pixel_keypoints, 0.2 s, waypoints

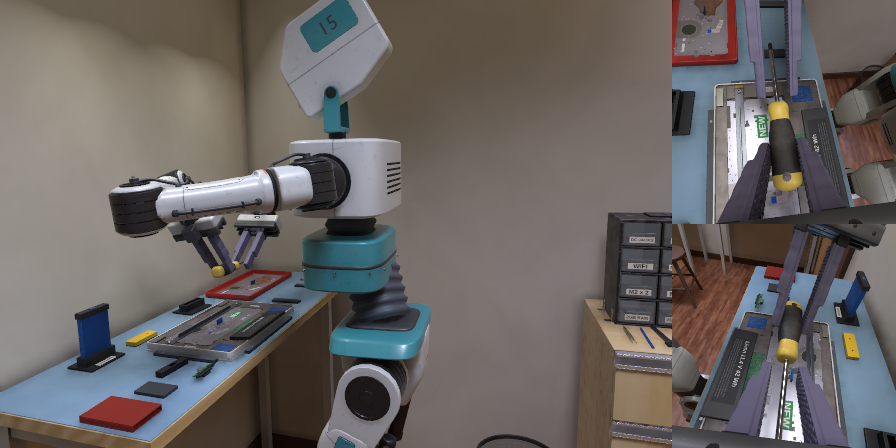R -262 108 1329, -23 73 -64, -95 -2 32, 30. L -292 114 1246, 32 78 53, 93 -15 -34, 31. Base. Camera 449, -2 -99 -14

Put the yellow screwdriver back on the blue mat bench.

R422499506415546507399545507 L365511500390563504384565496 B500500500
